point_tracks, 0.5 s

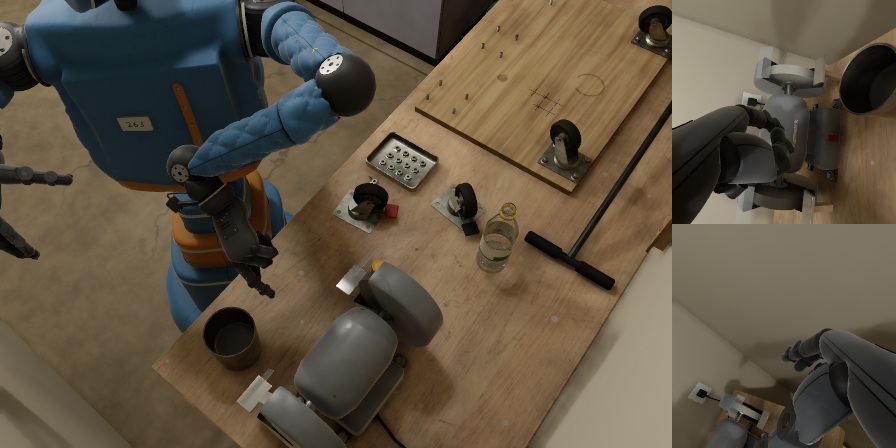R -435 -14 929, 91 39 15, -36 90 -23, 96, tips 17 -13 122, 29 106 124, 6 107 125, -18 107 121. L -118 65 1117, 62 36 70, -20 -79 58, 0, tips 35 -77 94, 30 -110 120, 6 -40 65, -13 -37 59. Camera 1189, -5 -51 -86
0: (-35.3, 181.0, 0.911)
1: (62.3, 179.0, 0.943)
2: (26.2, 248.8, 0.916)
3: (0.017, -0.013, 0.122)
4: (0.029, 0.106, 0.124)
5: (0.006, 0.107, 0.125)
6: (-0.018, 0.107, 0.121)
10: (219.5, 235.7, 1.033)
11: (268.5, 254.4, 1.123)
12: (270.0, 263.5, 1.111)
13: (0.035, -0.077, 0.094)
14: (0.030, -0.110, 0.120)
15: (0.006, -0.040, 0.065)
16: (-0.013, -0.037, 0.059)

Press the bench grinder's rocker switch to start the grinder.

0: (-35.2, 181.1, 0.911)
1: (62.3, 179.2, 0.943)
2: (26.3, 249.0, 0.916)
10: (216.8, 231.4, 1.026)
11: (266.4, 250.4, 1.115)
12: (267.9, 259.6, 1.104)
13: (0.035, -0.078, 0.094)
14: (0.030, -0.111, 0.121)
16: (-0.013, -0.037, 0.060)
